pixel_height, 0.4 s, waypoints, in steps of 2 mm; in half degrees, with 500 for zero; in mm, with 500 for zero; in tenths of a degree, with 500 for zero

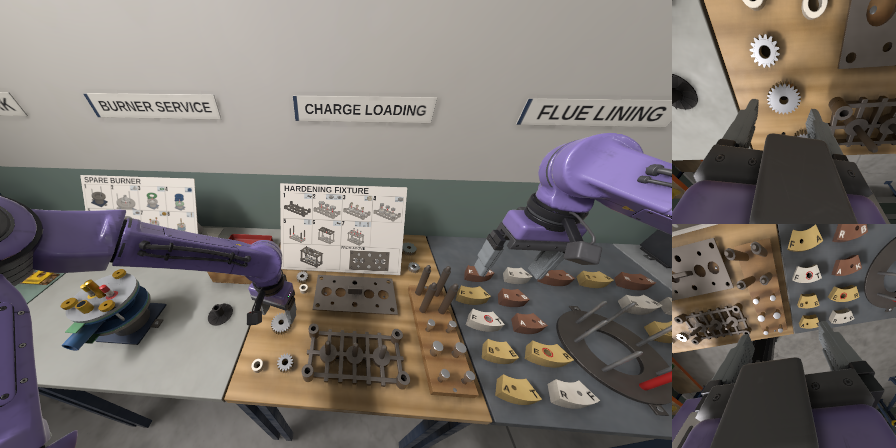R 336 341 282, 0 100 0, 100 0 -6, 94. L -156 568 319, 0 100 0, 95 0 -31, 70. Base. Camera 1484, 0 63 78, 100 0 0

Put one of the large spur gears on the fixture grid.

R508267571 L280321432501500499500 B500500500
